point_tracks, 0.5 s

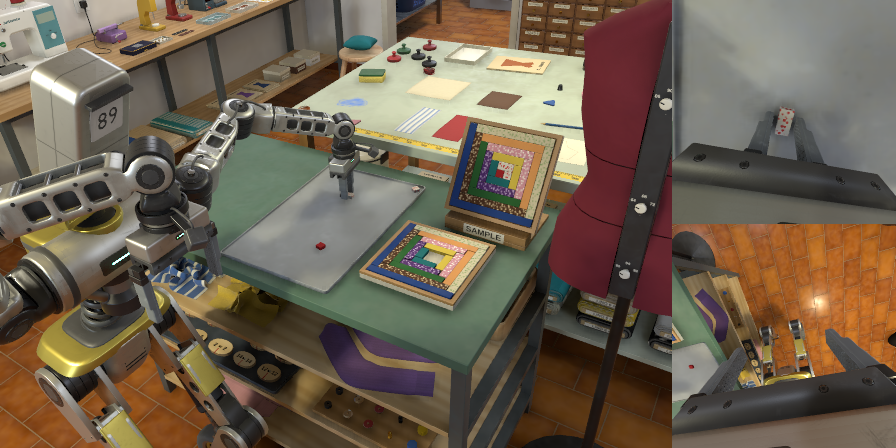R -222 96 886, 8 82 56, -57 50 -65, 110. L 33 -94 1749, 8 83 56, -42 54 -73, 29. Base. Camera 927, -8 -82 -56
0: (165.6, 221.1, 0.818)
1: (215.8, 264.4, 0.928)
2: (150.9, 314.6, 0.843)
10: (343.3, 154.1, 1.682)
11: (342.8, 195.0, 1.731)
12: (349.7, 186.6, 1.767)
base: (0.000, 0.000, 0.000)

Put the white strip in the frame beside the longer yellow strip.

10: (343.2, 152.7, 1.678)
11: (344.8, 191.2, 1.738)
12: (347.6, 187.7, 1.753)
